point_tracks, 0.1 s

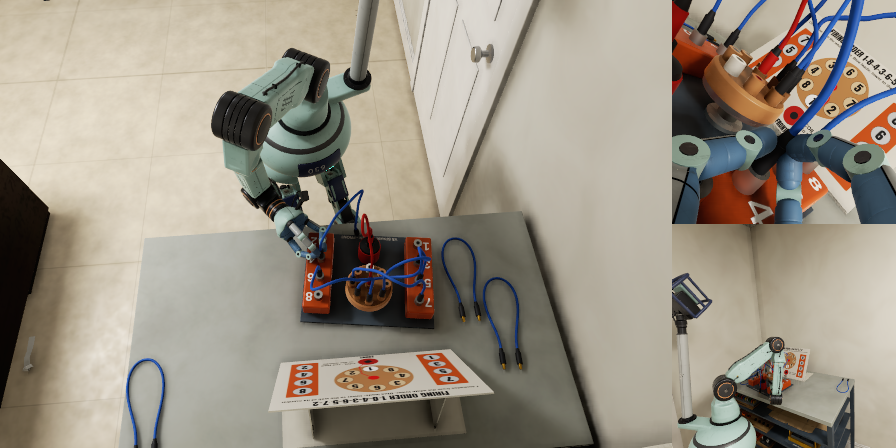R -45 68 1237, 67 63 -40, -74 48 -48, 5, tips 0 -14 144, 5 7 144, -5 7 142. Base. Camera 1213, 0 -49 -87
0: (287.6, 220.4, 1.285)
1: (321.0, 247.5, 1.243)
2: (313.6, 252.5, 1.231)
3: (0.000, -0.014, 0.144)
4: (0.005, 0.007, 0.144)
5: (-0.005, 0.007, 0.142)
base: (0.000, 0.000, 0.000)

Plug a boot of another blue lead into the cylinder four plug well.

0: (287.3, 220.4, 1.286)
1: (319.9, 248.2, 1.244)
2: (314.0, 252.2, 1.234)
3: (0.000, -0.008, 0.141)
4: (0.000, 0.000, 0.138)
5: (-0.002, 0.002, 0.138)
